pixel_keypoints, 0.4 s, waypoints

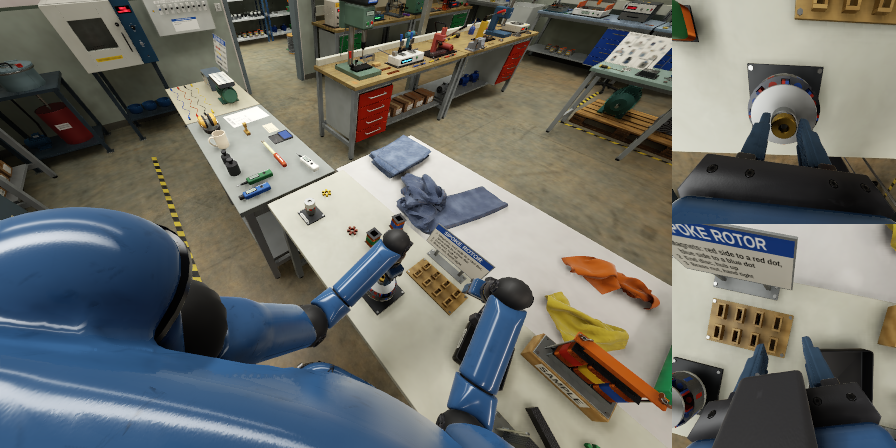R 455 228 730, 21 30 93, 85 41 -32, 50. L 169 189 803, 0 62 78, 46 69 -55, 38. Base. Camera 862, 0 -62 -78

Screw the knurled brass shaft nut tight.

R654602500 L552552500547580513544573488 B500500500
